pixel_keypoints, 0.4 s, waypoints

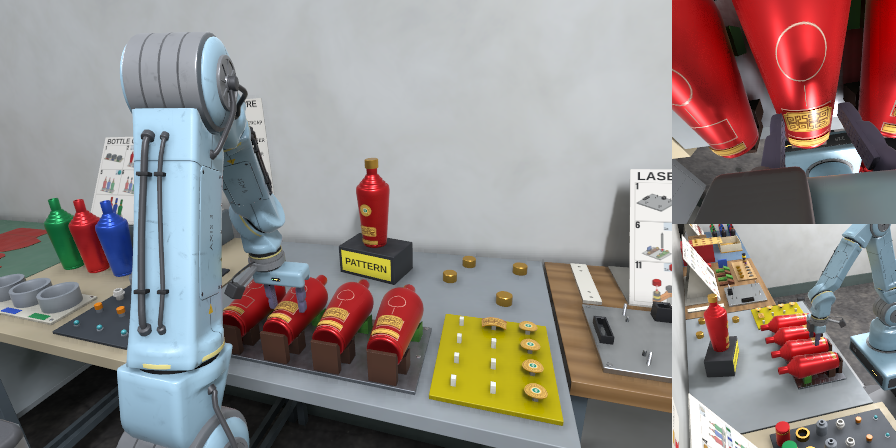R -121 156 807, 11 91 41, 94 4 -34, 53. Base. Camera 500, -8 -94 -34

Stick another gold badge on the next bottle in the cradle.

R433524484427602485460608485 B500500500
